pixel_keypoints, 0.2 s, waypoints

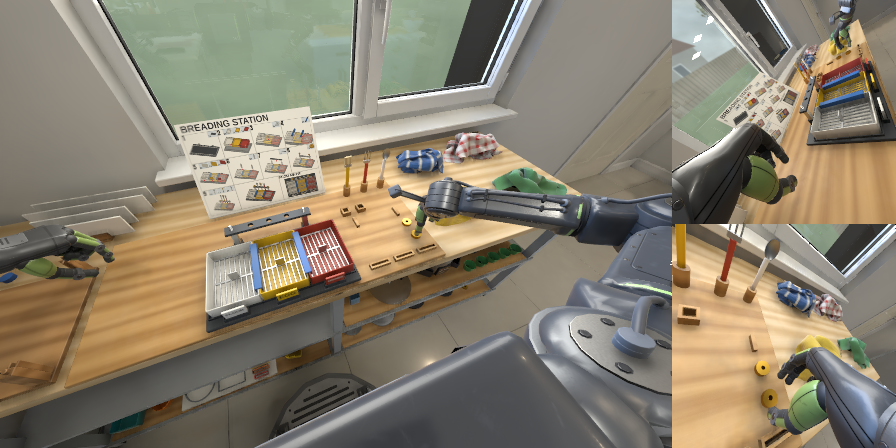R 250 3 673, 1 66 75, 39 -69 61, 41, tips 15 19 125, 24 75 125, 6 75 125, -10 40 66, -21 39 59. L -476 82 449, 14 49 86, -55 76 -35, 9, tips 15 -30 125, 16 -64 125, 6 -43 74, -10 -40 66, -21 -39 60. Base. Camera 1371, 0 -66 -75

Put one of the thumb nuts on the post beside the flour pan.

R593460518579514520582496511t501500500i500499500m500501500r500500500l501500499 L181521499256571497271549501t500500499i500500500m500500499r500500499l500500500 B500500500
